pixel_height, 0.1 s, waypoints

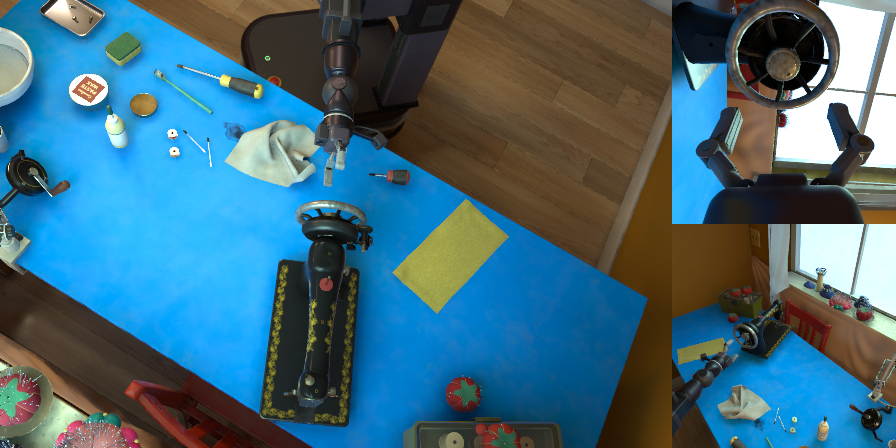R 148 1067 539, -7 1 -100, 16 -99 -2, 70. Camera 1250, 13 92 38, 99 -14 0

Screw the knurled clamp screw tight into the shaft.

done
